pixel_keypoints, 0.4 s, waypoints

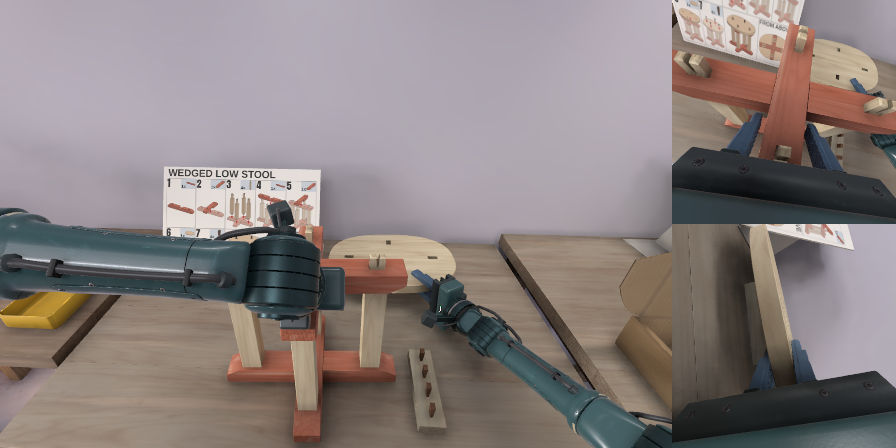R 197 136 788, -45 -39 81, -4 -89 -45, 22. L -46 105 475, 0 29 96, 100 1 0, 60. Base. Camera 579, 0 -86 -51

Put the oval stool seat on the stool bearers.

R623588430583549430583538441 L423546281480574334417574342 B500500500
